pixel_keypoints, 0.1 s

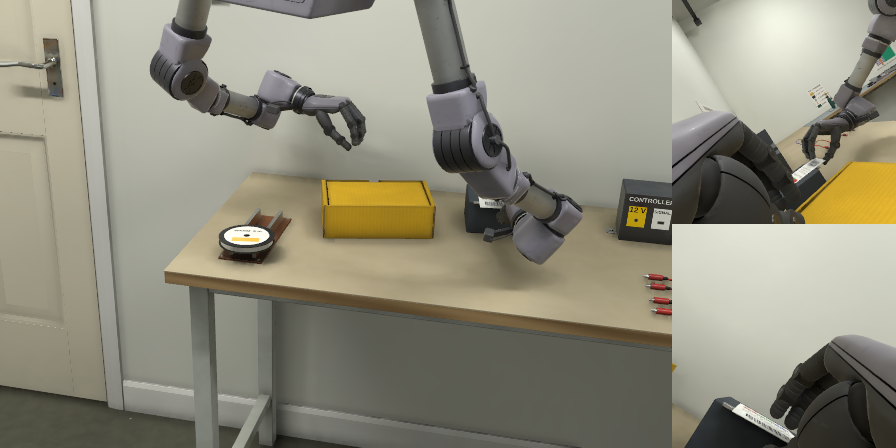R 344 -37 1864, -11 19 98, 7 -98 20, 22, tips 15 28 124, 22 65 125, 5 65 125, -12 65 122, -32 66 109. L 33 -182 1987, 49 87 2, -75 42 51, 7, tips 15 -36 125, 21 -58 125, 5 -57 125, -12 -58 122, -31 -59 110. Base. Camera 777, 3 -92 -40

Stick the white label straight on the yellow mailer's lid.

R680451504662482504663459503t500503500i500497500m500495500r500496500l501495500 L487306500508382501519371499t500500500i500500500m500500500r500500500l500499500 B500500500
